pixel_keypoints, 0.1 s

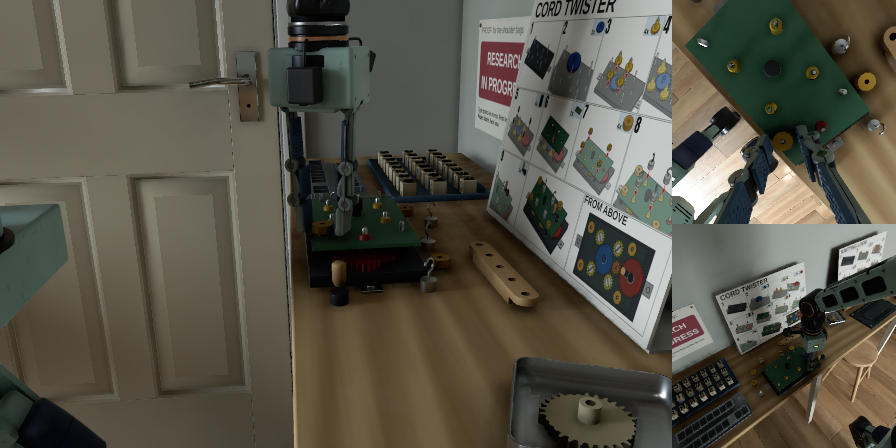R -15 -12 685, 2 95 31, 94 9 -34, 34. Base. Camera 261, -2 -95 -30

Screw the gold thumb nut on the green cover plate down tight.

R483324500473480495499485505
